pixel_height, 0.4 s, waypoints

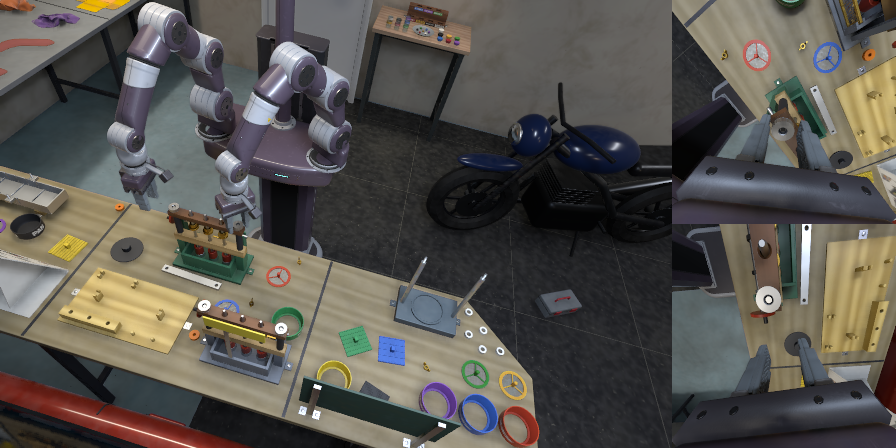R -421 881 761, 1 100 0, -14 0 -99, 40. L -164 894 709, -1 100 0, -83 -1 -56, 38. Base. Camera 1132, 10 77 64, 99 -13 0

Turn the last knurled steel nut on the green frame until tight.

R148199250 L236224239500400500500 B500500500
